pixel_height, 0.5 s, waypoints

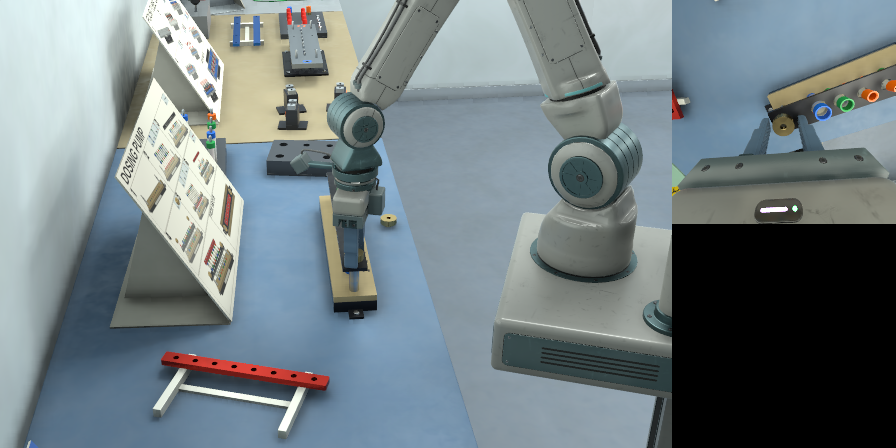R 21 745 1271, -1 100 -1, 21 2 98, 40. Base. Camera 844, -1 48 88, 100 1 0

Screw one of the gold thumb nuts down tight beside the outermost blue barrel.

R353252099500477501480 B500500500
